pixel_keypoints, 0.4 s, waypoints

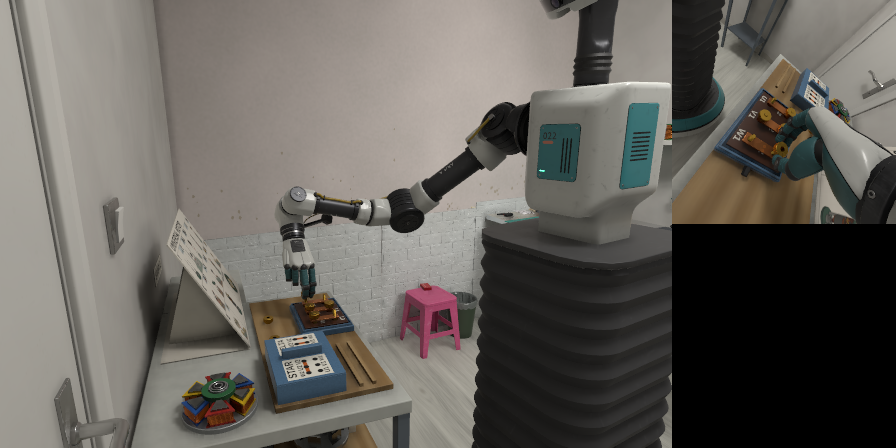R -78 175 1101, 3 98 22, 28 20 -94, 18, tips 15 29 124, 24 62 125, 6 63 125, -10 43 56, -22 42 51. Base. Camera 493, -3 -97 -23

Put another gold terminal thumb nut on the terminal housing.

R467535500468598494470603507t500507499i499497499m500496499r500500500l501499501 B500500500
